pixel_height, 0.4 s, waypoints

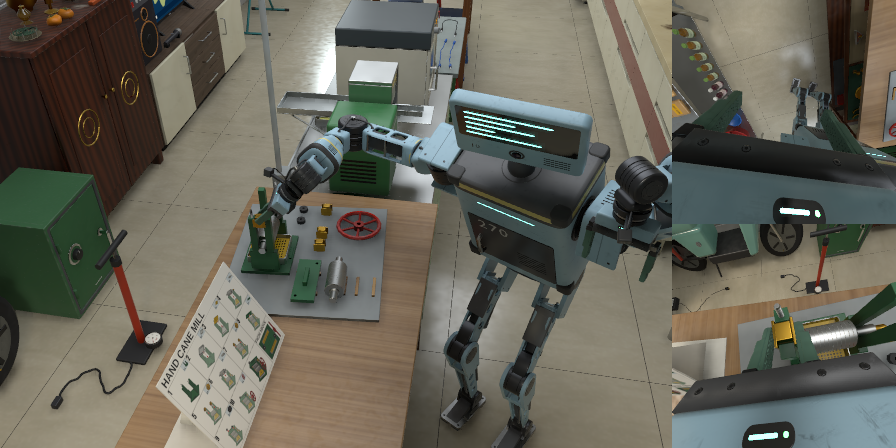R -265 1158 1522, -70 71 8, 11 0 99, 29. L 551 897 989, 0 100 0, -76 0 65, 110. Base. Camera 1390, -2 62 79, 100 3 0

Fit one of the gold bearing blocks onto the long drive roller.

R262230177500499501490 L614261495500500500500 B500500500
